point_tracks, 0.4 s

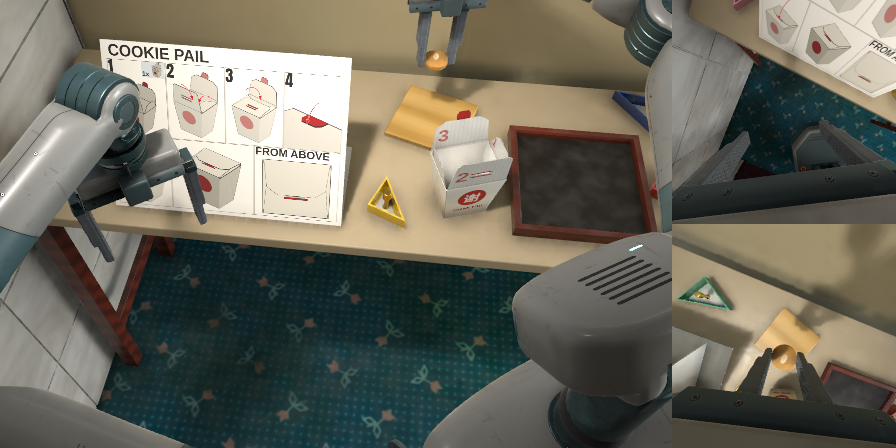R 184 -308 1191, 0 56 83, 99 -9 6, 44. L -261 11 930, 1 57 82, 89 -38 26, 128. Base. Camera 973, 0 -57 -82
0: (444.3, 0.1, 1.092)
1: (417.7, 56.7, 1.189)
2: (452.2, 54.2, 1.193)
10: (131.0, 178.5, 0.832)
11: (201.6, 211.4, 0.949)
12: (102.6, 251.4, 0.911)
base: (0.000, 0.000, 0.000)

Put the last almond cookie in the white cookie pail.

0: (468.7, 12.1, 0.993)
1: (439.1, 74.0, 1.089)
2: (474.3, 69.4, 1.095)
10: (131.0, 178.5, 0.832)
11: (201.6, 211.4, 0.950)
12: (102.5, 251.4, 0.911)
